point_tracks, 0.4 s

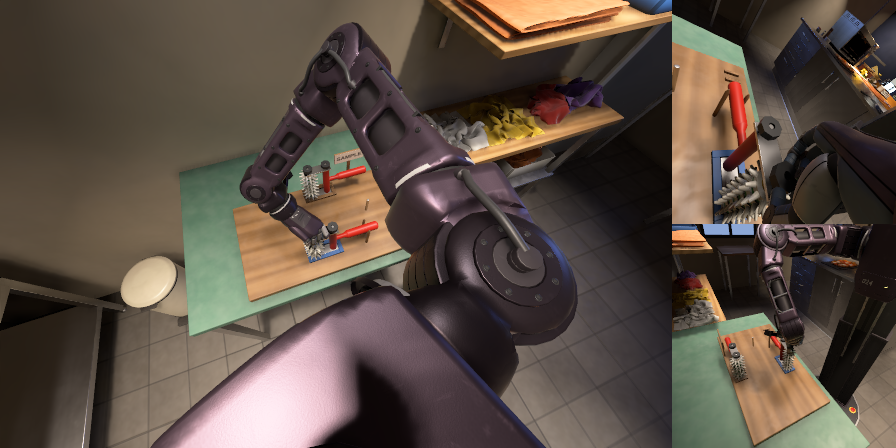R -61 29 622, 0 47 88, 90 38 -21, 12, tips 14 21 90, 15 55 91, 6 36 59, -8 34 53, -17 33 48. Base. Head -39 62. Camera 709, 0 -47 -88
0: (306.4, 210.3, 0.516)
1: (305.9, 231.8, 0.625)
2: (316.8, 236.7, 0.619)
3: (0.014, 0.021, 0.090)
4: (0.015, 0.055, 0.091)
5: (0.006, 0.036, 0.059)
6: (-0.008, 0.034, 0.053)
7: (-0.017, 0.033, 0.048)
base: (0.000, 0.000, 0.000)
head: (-0.688, 1.075)

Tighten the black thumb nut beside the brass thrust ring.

0: (306.1, 210.0, 0.517)
1: (310.6, 230.8, 0.627)
2: (311.9, 237.6, 0.618)
3: (0.015, 0.031, 0.087)
4: (0.016, 0.045, 0.087)
5: (0.006, 0.036, 0.055)
6: (-0.008, 0.034, 0.049)
7: (-0.017, 0.033, 0.045)
